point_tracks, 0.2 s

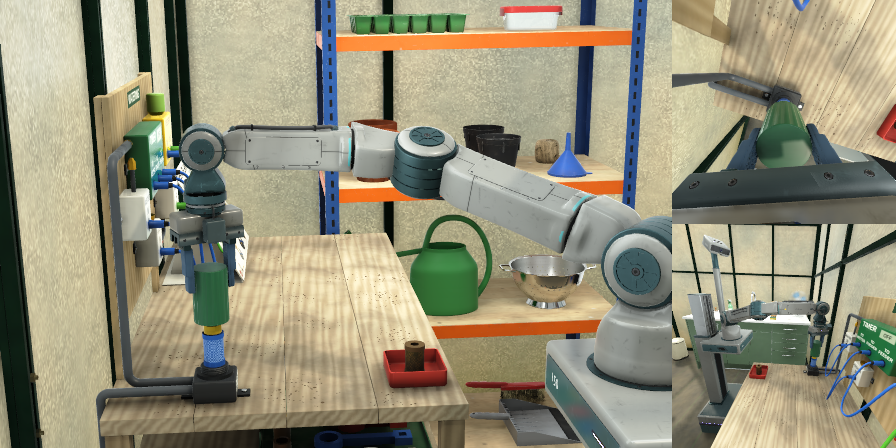R -207 95 1503, 2 97 25, 88 -14 45, 57. Base. Camera 650, -2 -97 -24
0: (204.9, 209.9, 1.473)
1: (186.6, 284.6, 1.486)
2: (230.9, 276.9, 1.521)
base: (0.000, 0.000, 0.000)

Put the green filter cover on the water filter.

0: (205.7, 222.0, 1.478)
1: (190.4, 295.8, 1.493)
2: (228.8, 288.8, 1.524)
